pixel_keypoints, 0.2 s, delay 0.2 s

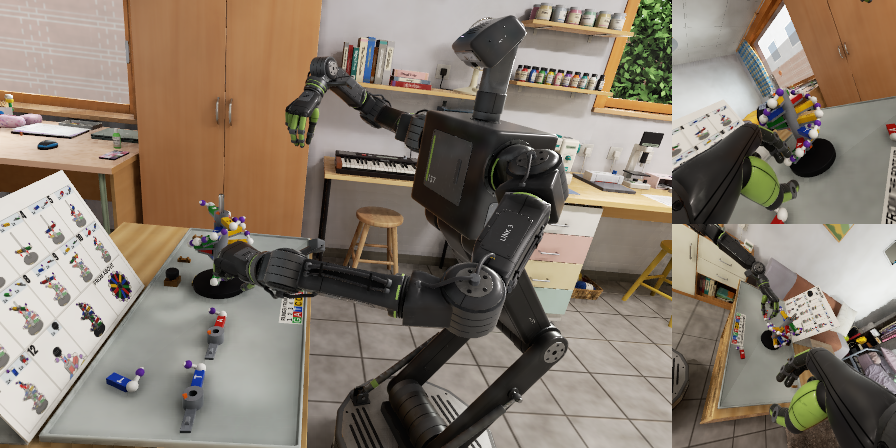R -91 -237 1205, -11 92 37, -46 29 -84, 32, tips 15 23 124, 24 70 126, 6 70 125, -10 40 66, -21 39 60. L -206 112 886, -33 58 74, 66 71 -26, 32, tips 16 -23 124, 23 -70 126, 7 -70 125, -10 -40 66, -21 -39 60. Base. Camera 547, 11 -92 -37

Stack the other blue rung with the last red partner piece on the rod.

R471310501473373504462377498t500500500i500501500r500500500l500500500 L433511537426574527411553523t500500500i500500500r500500500l500500500 B500500500
